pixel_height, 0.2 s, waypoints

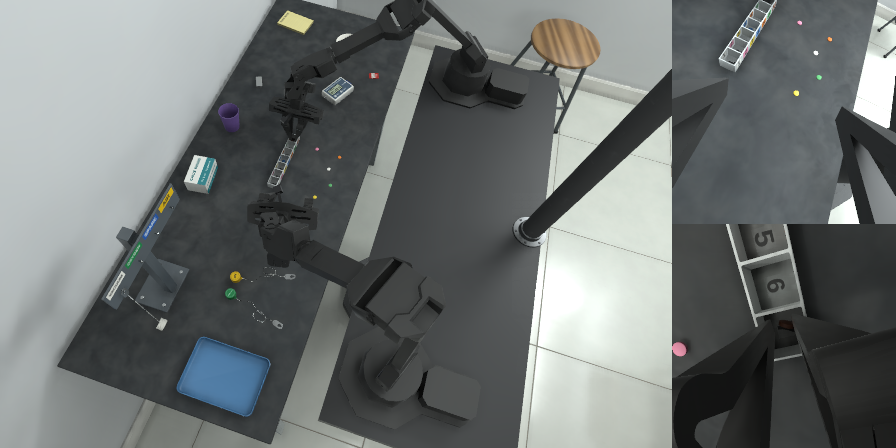R -65 1051 824, -7 96 -27, -95 1 30, 12. L -57 890 518, 10 62 78, 99 -2 -11, 66. Camera 1073, 5 89 45, 100 -6 0

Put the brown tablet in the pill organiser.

R293136022 L289198184500500500500
